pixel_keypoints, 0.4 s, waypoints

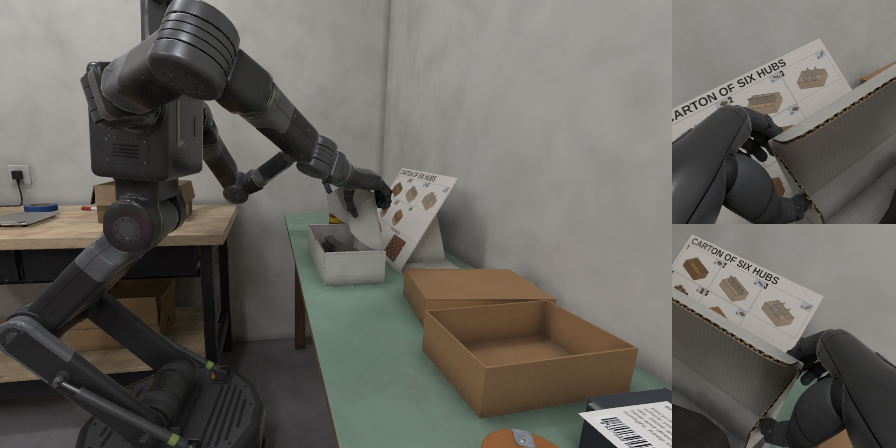R 74 -42 893, 16 75 64, 84 -44 30, 52, tips 14 14 124, 21 82 125, 4 80 125, -12 81 121, -27 83 109. L 21 -107 1179, 33 93 -17, -93 35 14, 52, tips 14 -14 124, 21 -80 126, 4 -81 125, -13 -81 122, -27 -83 109. Base. Camera 343, 2 -98 -21

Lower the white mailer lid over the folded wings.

R501435497507503503526478497t503499500i500499500m500500500r500500500 L479416498485472502506452497t503500500i500500500m500501500r500500500l500500500
